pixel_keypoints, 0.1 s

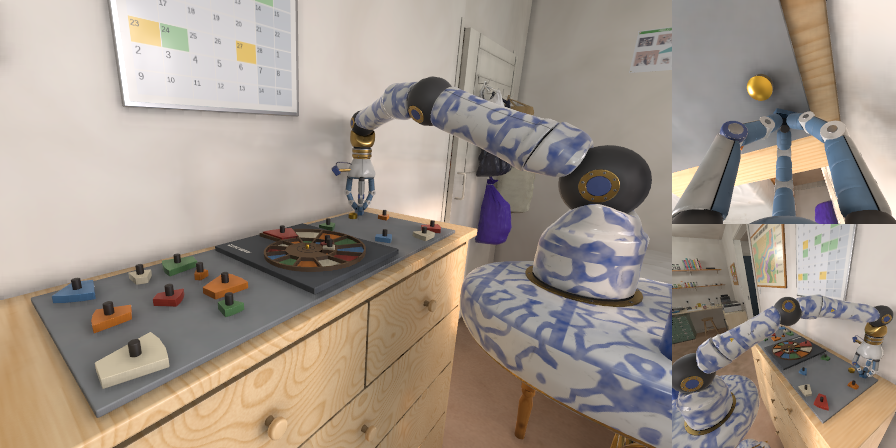R 75 -57 1072, -2 96 27, 1 -27 96, 8, tips 0 -11 147, 11 6 146, -11 6 146. Base. Camera 266, 2 -96 -27

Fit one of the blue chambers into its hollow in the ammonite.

R524410496523468501522466492t500508496i489493494m511493494 B500500500
